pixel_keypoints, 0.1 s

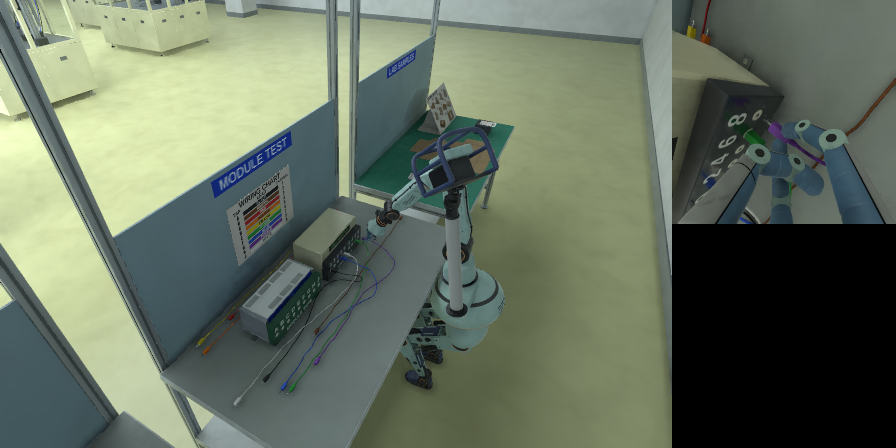R 156 73 2012, -40 55 73, 76 65 -7, 18, tips 0 28 101, 11 0 144, -11 0 144. Base. Camera 1350, -1 -79 -61

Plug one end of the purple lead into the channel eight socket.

R540500500527518500530522500t500500500i481497490m519497490
